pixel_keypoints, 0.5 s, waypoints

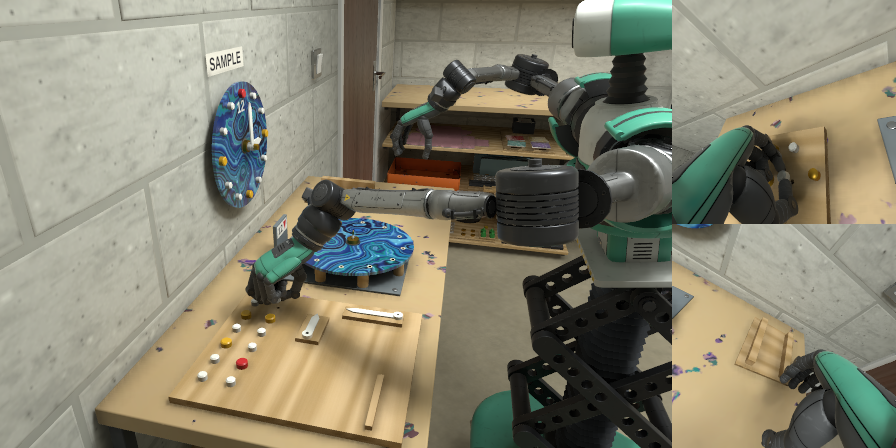R 197 -187 1295, 1 91 42, -87 -20 46, 60, tips 15 9 124, 21 84 126, 4 85 125, -12 85 121, -28 87 109. L -107 144 894, 0 91 41, 96 -12 26, 2, tips 18 -34 106, 19 -59 107, 6 -44 70, -10 -40 62, -21 -40 56. Base. Camera 528, 0 -91 -42

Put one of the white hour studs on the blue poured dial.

R577323500588395501561389499t500500500i500500500m500500500r500500500l501500500 L464457531470545528462547530t500495498i501505499m500500494r500499495l500499497 B500500500
